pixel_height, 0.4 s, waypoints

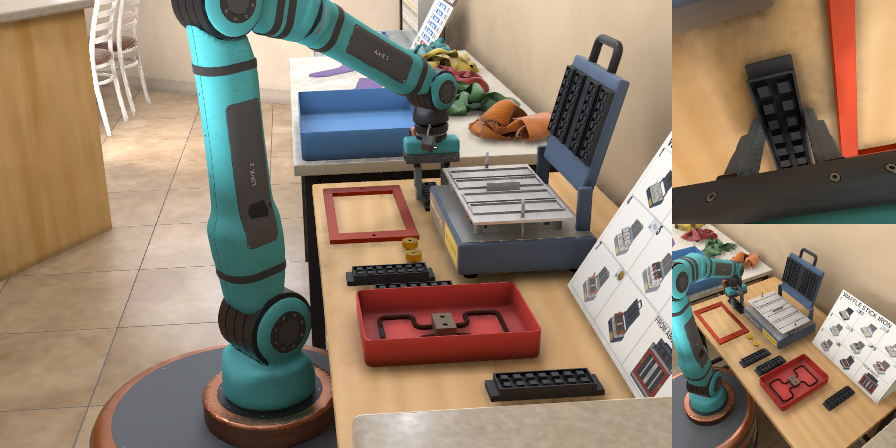R 180 620 1822, 0 100 0, -100 0 -5, 42. Camera 639, -1 35 94, 100 3 0

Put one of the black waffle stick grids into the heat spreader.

R432167077500530500490
